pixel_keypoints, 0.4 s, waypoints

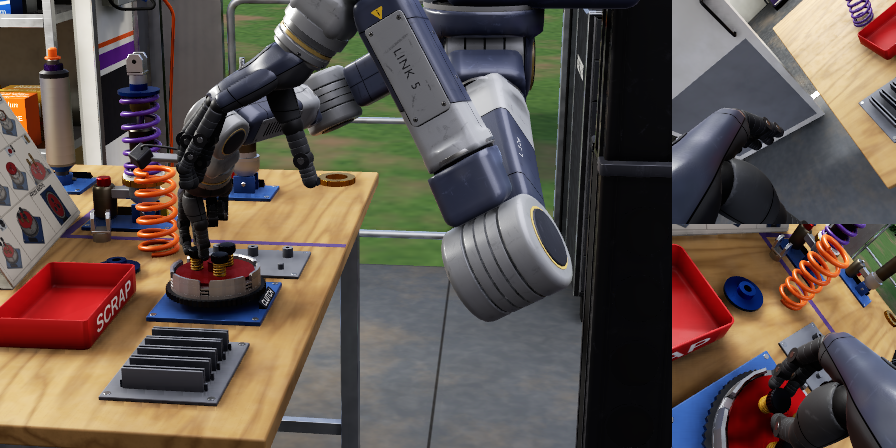R -208 37 1674, 1 96 30, -30 -28 91, 20, tips 8 30 124, 26 63 126, 6 66 126, -10 41 57, -22 41 52. L -84 -49 1121, 1 96 29, 99 3 -14, 96, tips 15 12 123, 21 -106 124, 4 -106 125, -13 -107 122, -28 -104 102. Base. Camera 603, -1 -96 -29

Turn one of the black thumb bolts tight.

R357419501375539503349531498t505494501i498506499m500504500r500499504l501499503 L411247500472427500360423500 B500500500
